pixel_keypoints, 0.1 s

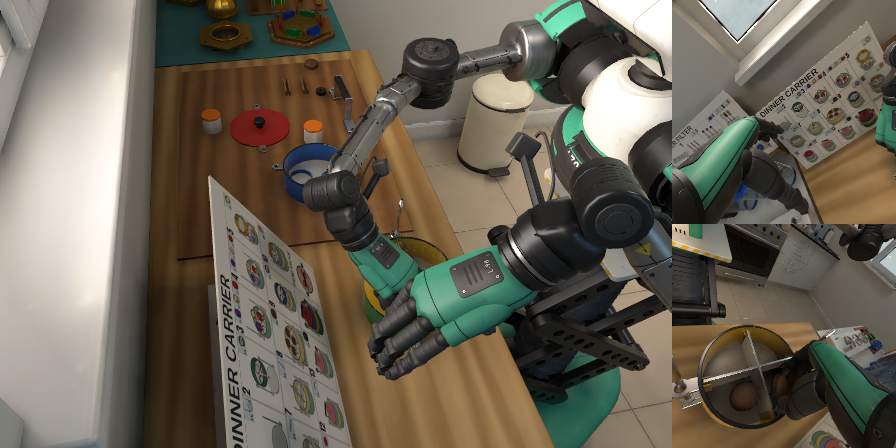R 92 113 863, 3 62 78, 81 44 -38, 19, tips 16 24 125, 15 70 126, 7 45 64, -10 42 58, -22 42 52. L 102 115 557, -2 67 74, 98 -12 14, 96, tips 15 12 123, 21 -106 124, 4 -106 125, -13 -107 122, -28 -104 102. Base. Camera 802, 2 -67 -74

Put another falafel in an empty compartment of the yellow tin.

R561534494545590495568610493t500496500i500502500m500500500r500501500l500500500 L618557500 B500500500
